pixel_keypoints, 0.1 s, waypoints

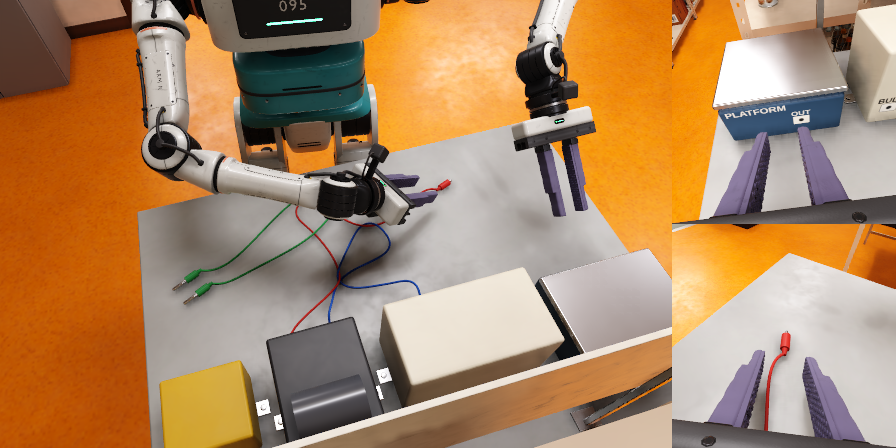R 175 -72 1008, 67 -11 73, 61 65 -46, 43. L 417 -31 877, 24 97 6, -96 24 -12, 32. Base. Camera 1650, -3 -56 -83

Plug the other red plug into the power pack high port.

R569434522594421517609440524 L718375499718478500744468500 B500500500
